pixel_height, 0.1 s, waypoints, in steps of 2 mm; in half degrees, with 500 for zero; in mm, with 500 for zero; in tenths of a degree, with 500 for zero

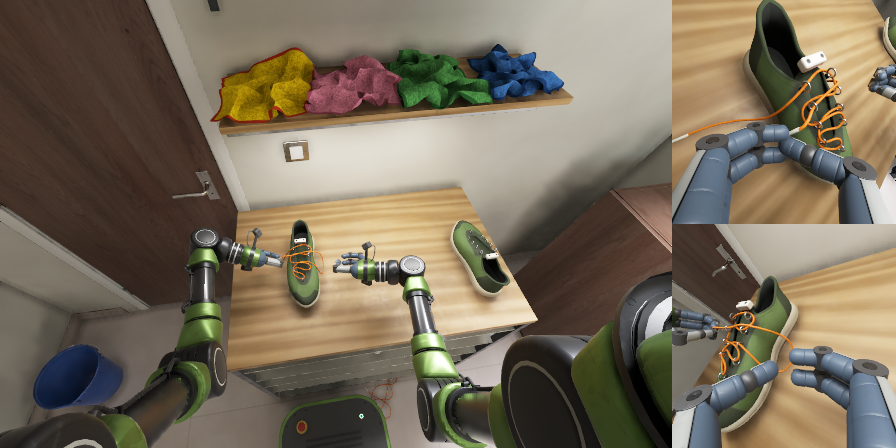R 12 806 453, -67 50 55, 74 41 53, 10, tips 0 -14 130, 12 13 131, -12 13 131. L -188 808 452, 53 78 32, 80 -33 -51, 0, tips 0 4 129, 12 -4 132, -12 -3 131. Base. Camera 1787, 0 80 60, 100 0 0

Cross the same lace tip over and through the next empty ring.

R338259490499500499499t500500500i500500500m500500500 L276260490501499501501t500497498i500504497m500503499 B500500500
